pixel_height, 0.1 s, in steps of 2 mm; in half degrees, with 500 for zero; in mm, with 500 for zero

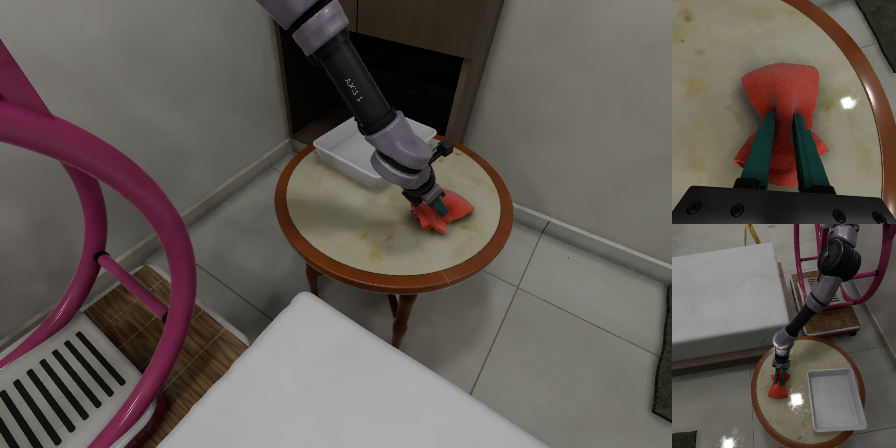R 227 568 572, 50 82 29, 50 1 -87, 19. Camera 1065, -1 73 68, 100 2 0

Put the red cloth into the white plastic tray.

R452207248499501500491
